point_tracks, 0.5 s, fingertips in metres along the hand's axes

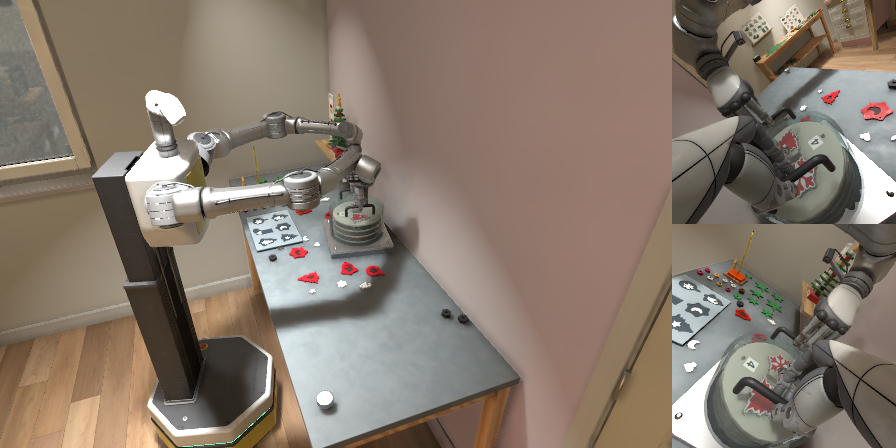R 97 -75 1706, 5 86 52, -12 -51 85, 9, tips 17 39 134, 25 63 135, 6 64 136, -11 64 132. L 76 -154 1833, 5 86 51, -10 -50 86, 9, tips 16 -36 134, 22 -61 136, 7 -61 136, -11 -59 131. Base. Camera 1845, -3 -85 -52
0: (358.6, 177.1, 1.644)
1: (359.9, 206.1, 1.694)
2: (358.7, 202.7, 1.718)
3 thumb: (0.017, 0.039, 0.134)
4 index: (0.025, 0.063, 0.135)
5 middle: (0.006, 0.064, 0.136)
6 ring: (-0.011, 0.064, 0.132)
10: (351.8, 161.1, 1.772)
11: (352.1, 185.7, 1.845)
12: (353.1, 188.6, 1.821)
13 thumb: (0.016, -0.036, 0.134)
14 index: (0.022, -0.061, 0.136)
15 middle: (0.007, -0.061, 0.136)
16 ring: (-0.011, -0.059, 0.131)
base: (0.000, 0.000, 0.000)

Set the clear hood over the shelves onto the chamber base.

0: (358.7, 177.0, 1.643)
1: (360.2, 206.9, 1.686)
2: (358.4, 201.7, 1.724)
3 thumb: (0.015, 0.029, 0.134)
4 index: (0.025, 0.073, 0.135)
5 middle: (0.006, 0.073, 0.136)
6 ring: (-0.011, 0.073, 0.131)
10: (352.0, 161.3, 1.771)
11: (351.9, 185.1, 1.851)
12: (353.4, 189.5, 1.814)
13 thumb: (0.015, -0.028, 0.134)
14 index: (0.022, -0.072, 0.136)
15 middle: (0.007, -0.070, 0.136)
16 ring: (-0.011, -0.069, 0.131)
